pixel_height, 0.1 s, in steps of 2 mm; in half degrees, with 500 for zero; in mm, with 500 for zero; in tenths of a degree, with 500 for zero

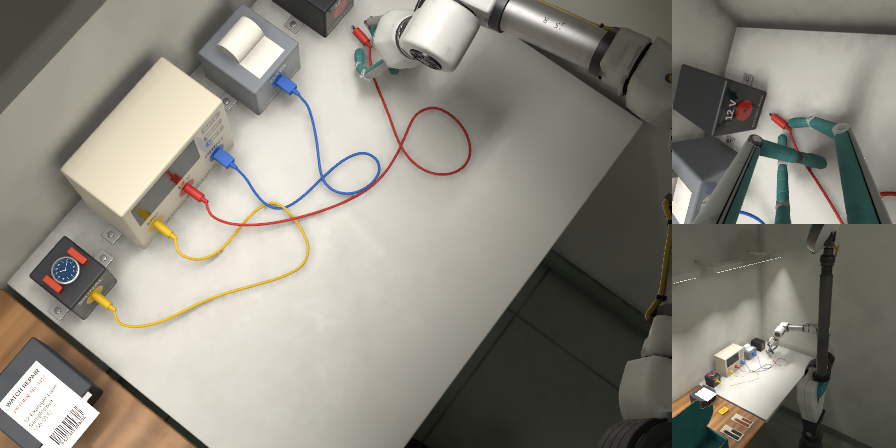R 46 1405 708, -29 87 41, 55 50 -67, 45, tips 0 54 154, 13 7 199, -17 7 202. Base. Camera 2263, 0 96 28, 100 0 0

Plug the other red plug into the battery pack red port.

R368041428498499503495t500499500i500500500m507494500 B500500500
